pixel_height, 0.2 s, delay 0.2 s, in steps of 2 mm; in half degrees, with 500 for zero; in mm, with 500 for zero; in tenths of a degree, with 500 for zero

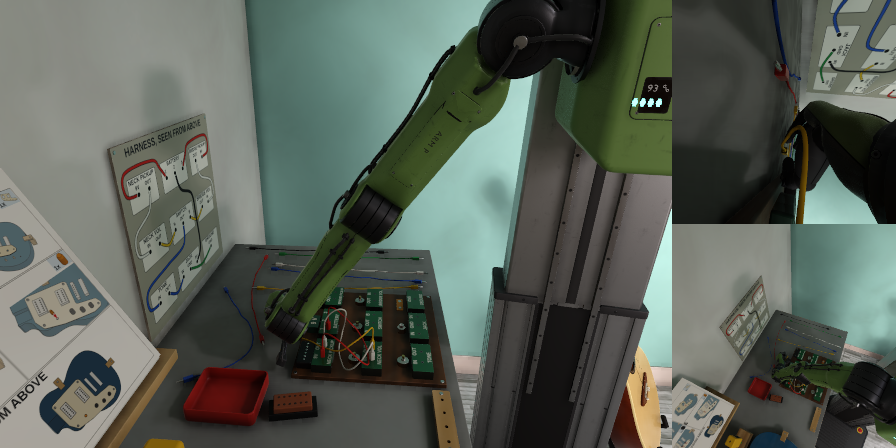R -108 610 898, 44 55 70, -81 -8 58, 11, tips 8 29 106, 18 65 108, 6 44 74, -10 40 66. Base. Camera 1412, -1 38 92, 100 2 0

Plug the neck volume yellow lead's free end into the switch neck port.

R297312400501499502493t510504500i501493500m500500499r500500500 B500500500
